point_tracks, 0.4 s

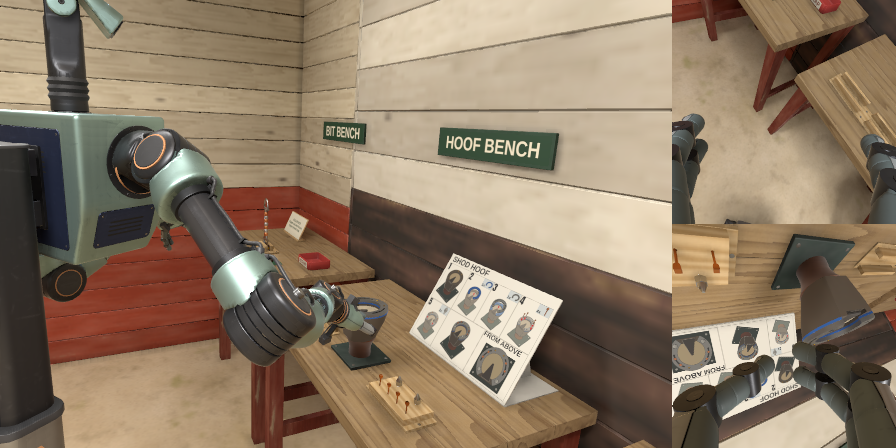R 68 244 1111, 43 36 83, -70 -45 56, 15, tips 0 -17 146, 12 15 146, -12 15 146. L -472 54 1442, 29 61 74, 96 -15 -25, 126, tips 0 75 145, 12 -74 147, -12 -74 147. Base. Camera 675, 4 -97 -22
0: (342.3, 312.5, 1.011)
1: (367.7, 326.0, 1.101)
2: (357.4, 318.0, 1.120)
3: (0.000, -0.017, 0.146)
4: (0.012, 0.015, 0.146)
5: (-0.012, 0.015, 0.146)
10: (166.6, 216.6, 1.354)
11: (208.0, 236.5, 1.424)
12: (168.2, 243.1, 1.461)
13: (0.000, 0.075, 0.145)
14: (0.012, -0.074, 0.147)
15: (-0.012, -0.074, 0.147)
base: (0.000, 0.000, 0.000)

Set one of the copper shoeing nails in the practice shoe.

0: (352.4, 324.2, 1.032)
1: (377.7, 349.6, 1.099)
2: (374.1, 337.3, 1.124)
10: (166.6, 216.6, 1.354)
11: (208.0, 236.5, 1.424)
12: (168.3, 243.1, 1.461)
13: (0.000, 0.074, 0.146)
14: (0.012, -0.073, 0.146)
15: (-0.012, -0.073, 0.147)
